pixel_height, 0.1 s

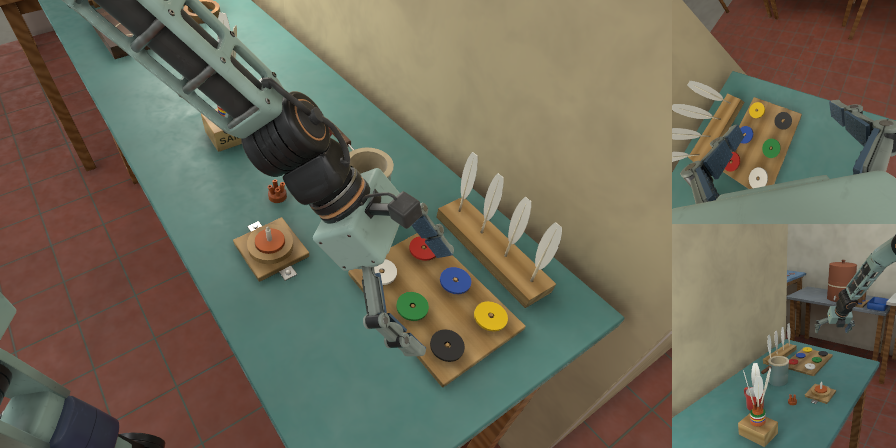R 119 529 334, 61 77 -20, -36 4 -93, 138. Base. Camera 693, 0 75 66, 100 0 0

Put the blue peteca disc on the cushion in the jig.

R448278171502473495500 B500500500
